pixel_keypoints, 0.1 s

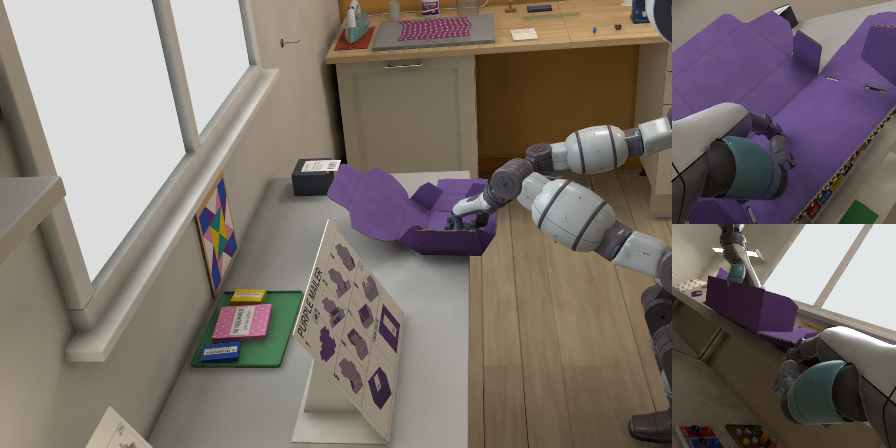R 467 -42 2423, -50 87 1, -65 -36 -67, 0, tips 44 96 118, 41 135 150, 7 50 80. L 361 47 2130, 9 86 51, 85 19 -48, 0, tips 45 -96 117, 40 -136 150, 7 -50 80. Base. Camera 1941, -11 -87 -48

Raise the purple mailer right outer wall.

R671420497653474497650470497t500500500i500501500m500500500 L632471504639532502632530502t500500501i499510503m500500500 B500500500
